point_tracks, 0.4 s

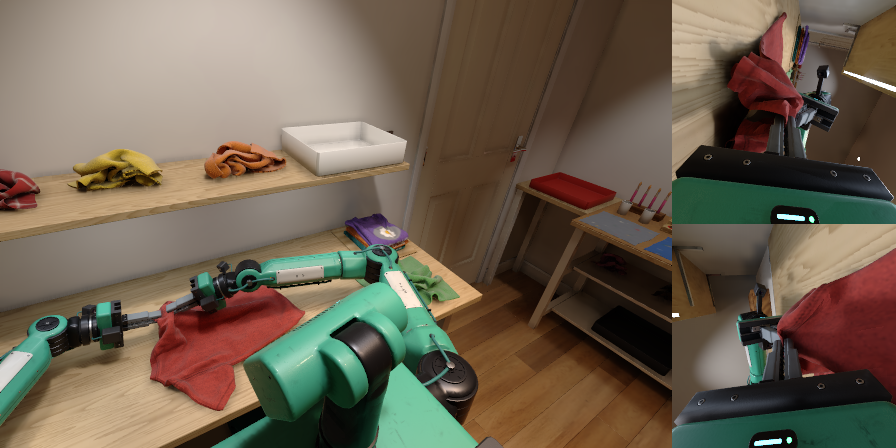R -423 220 870, -91 39 -15, 19 70 69, 3. L -461 238 861, 84 -6 53, 20 -89 -42, 3. Base. Camera 757, 7 -86 -51
0: (216.3, 288.4, 0.889)
1: (169.4, 305.6, 0.862)
2: (174.0, 310.3, 0.878)
10: (97.9, 326.6, 0.796)
11: (155.0, 312.6, 0.856)
12: (155.2, 319.5, 0.865)
base: (0.000, 0.000, 0.000)

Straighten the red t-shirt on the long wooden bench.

0: (234.3, 278.1, 0.888)
1: (186.8, 294.6, 0.860)
2: (197.1, 303.6, 0.895)
10: (97.9, 326.6, 0.797)
11: (155.0, 313.0, 0.856)
12: (155.2, 319.1, 0.865)
